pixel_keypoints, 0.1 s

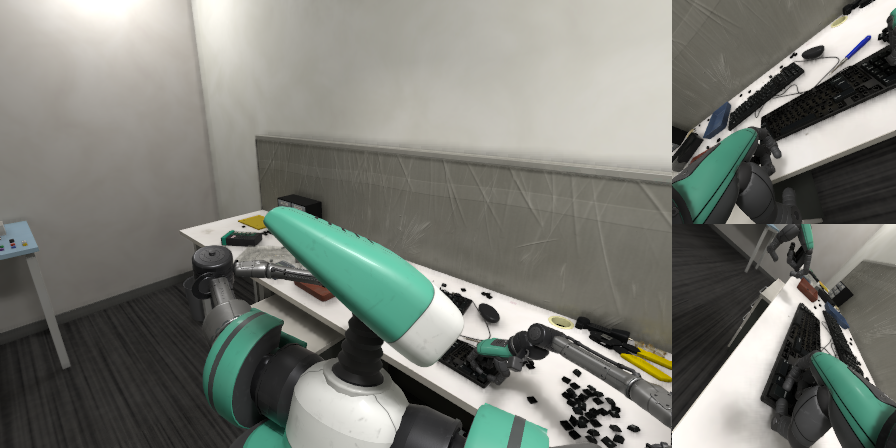R 391 403 916, 0 91 40, -63 -31 71, 4, tips 18 33 107, 19 59 107, 7 45 65, -10 42 58, -22 41 52. L 102 304 1003, 2 95 32, -58 27 -77, 28, tips 16 -17 107, 16 -76 108, 6 -43 75, -10 -40 66, -22 -39 59. Base. Camera 702, -1 -94 -33

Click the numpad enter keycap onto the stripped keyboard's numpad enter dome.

R655674500649730503643724497t500503499i500497499m500500500r500499500l501499500 L535601500531661503537650497t500500500i500501500m500500499r500500500l500500500 B500500500
